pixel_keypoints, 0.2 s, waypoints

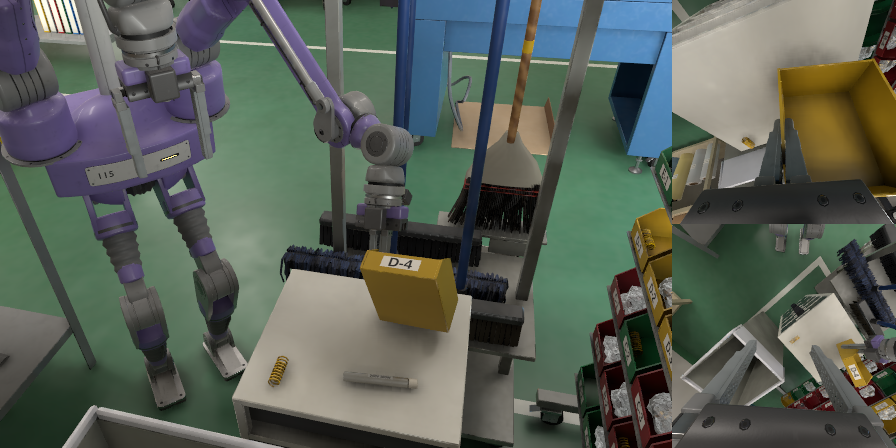R -219 -89 752, 2 80 60, 86 -33 40, 80. L 70 105 954, -7 99 9, 89 10 -44, 3. Camera 751, -2 -80 -60

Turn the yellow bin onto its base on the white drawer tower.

R319274500 L543482492546585504537582504
